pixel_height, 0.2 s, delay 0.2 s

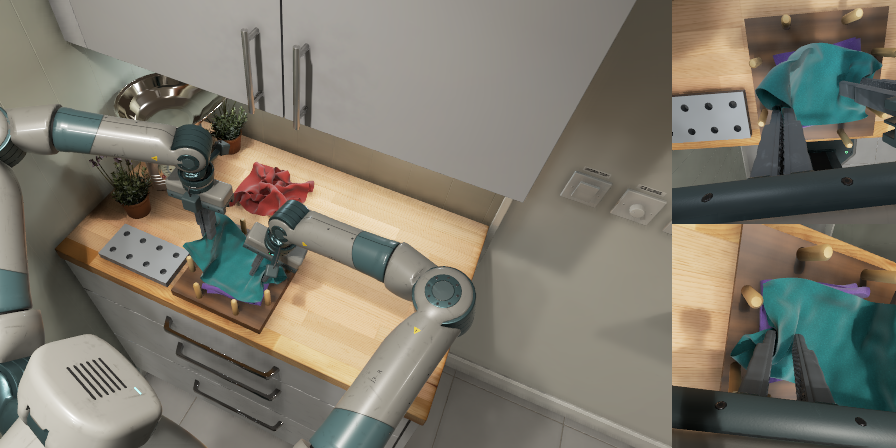R -118 1034 634, -30 95 12, -90 -32 30, 22. L -232 931 675, -1 100 -1, 94 1 -34, 2. Base. Camera 1092, 5 79 61, 100 -6 0

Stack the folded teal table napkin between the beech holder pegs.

R269276057495500484500 L208231162500500500502 B500500500
